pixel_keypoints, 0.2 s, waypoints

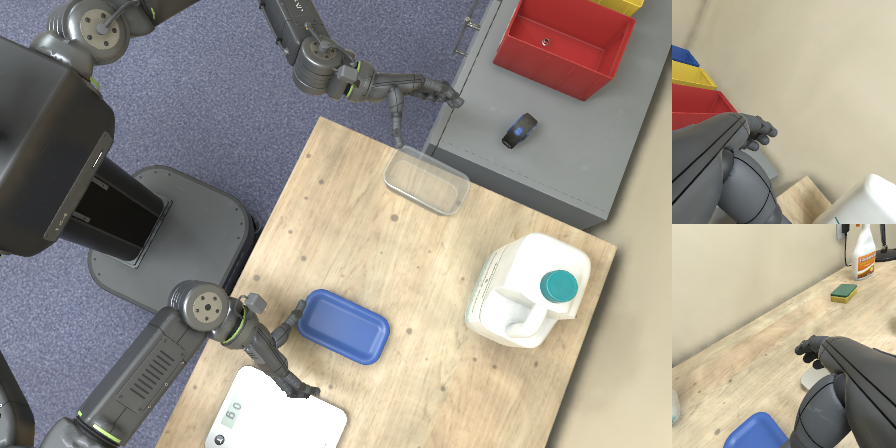R -38 193 848, 75 -7 65, 15 99 -6, 81, tips 13 -28 92, 18 107 93, 3 107 93, -11 108 91, -25 102 74. L 150 -159 855, 57 82 10, -80 58 -15, 81, tips 13 21 98, 17 -100 98, 3 -100 99, -11 -101 96, -24 -97 79. Camera 1042, 1 -20 -98

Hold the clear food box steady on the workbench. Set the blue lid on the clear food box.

R437672525491622541488713535t500500500m500500500l500501499 L535298576558407588598351589t500500500m500499500r500500500l500499499
